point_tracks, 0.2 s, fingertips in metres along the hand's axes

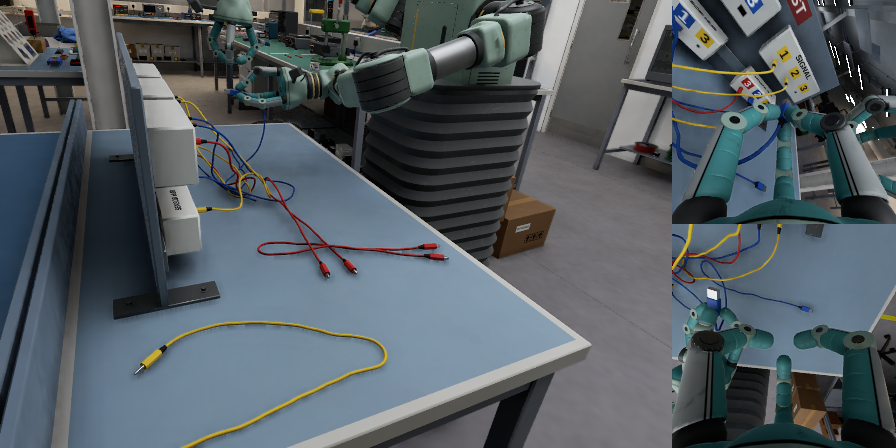R -255 -391 1035, -16 89 43, -10 -45 89, 26, tips 0 -21 132, 18 10 133, -18 10 132. L -216 -303 978, -96 16 -24, -3 -89 -46, 9, tips 0 10 145, 12 -7 146, -12 -7 147. Base. Camera 384, 8 -89 -46
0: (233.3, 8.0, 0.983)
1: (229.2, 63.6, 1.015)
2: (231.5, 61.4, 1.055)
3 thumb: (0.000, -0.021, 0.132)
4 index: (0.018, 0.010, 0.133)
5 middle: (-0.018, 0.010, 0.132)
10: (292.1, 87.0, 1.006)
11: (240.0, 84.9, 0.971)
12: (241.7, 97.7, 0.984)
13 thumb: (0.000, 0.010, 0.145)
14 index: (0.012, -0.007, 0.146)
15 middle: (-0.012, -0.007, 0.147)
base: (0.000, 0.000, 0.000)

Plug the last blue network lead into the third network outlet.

0: (237.9, 9.0, 1.014)
1: (231.5, 62.6, 1.047)
2: (241.0, 61.6, 1.087)
4 index: (0.017, 0.010, 0.132)
5 middle: (-0.017, 0.010, 0.132)
10: (292.5, 84.8, 0.968)
11: (239.2, 88.2, 0.932)
12: (240.9, 97.5, 0.942)
13 thumb: (0.000, -0.002, 0.139)
14 index: (-0.008, 0.001, 0.135)
15 middle: (0.008, 0.002, 0.135)
